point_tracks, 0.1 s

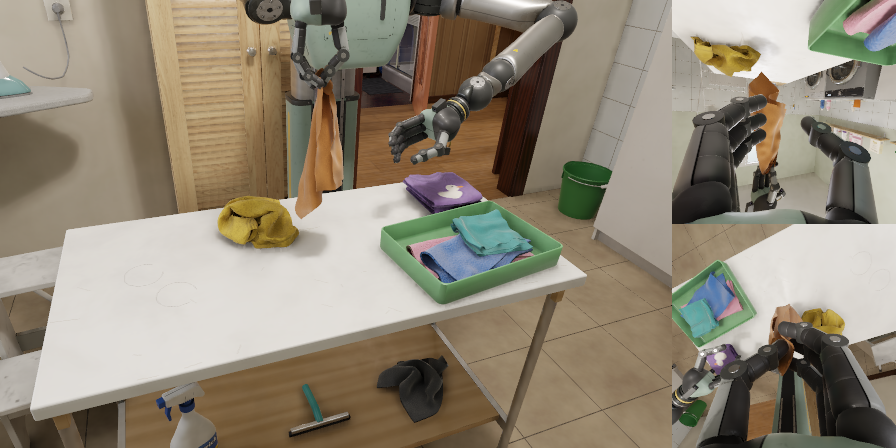R -26 -252 830, 2 92 40, -100 4 -4, 0, tips 0 -4 142, 23 3 144, 0 13 148, -23 3 144. L 152 -151 1030, -72 63 -30, 64 41 -65, 40, tips 0 29 145, 23 -28 146, 0 -28 147, -23 -29 146. Base. Camera 1374, 3 -86 -51
0: (317.5, 0.7, 0.782)
1: (325.5, 77.1, 0.831)
2: (314.0, 77.4, 0.830)
3: (0.000, -0.004, 0.142)
4: (0.023, 0.003, 0.144)
5: (0.000, 0.013, 0.148)
6: (-0.023, 0.003, 0.144)
10: (442.2, 120.8, 1.066)
11: (416.2, 156.8, 1.011)
12: (395.8, 148.1, 1.050)
13: (0.000, 0.029, 0.145)
14: (0.023, -0.028, 0.146)
15: (0.000, -0.028, 0.147)
16: (-0.023, -0.029, 0.146)
base: (0.000, 0.000, 0.000)

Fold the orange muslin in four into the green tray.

0: (317.4, 0.5, 0.782)
1: (325.4, 76.8, 0.833)
2: (313.9, 77.3, 0.829)
3: (0.000, 0.003, 0.139)
5: (0.000, 0.003, 0.144)
10: (442.2, 120.9, 1.067)
11: (416.1, 156.9, 1.011)
12: (395.8, 148.2, 1.050)
13: (0.000, 0.030, 0.145)
15: (0.000, -0.027, 0.146)
16: (-0.023, -0.028, 0.146)
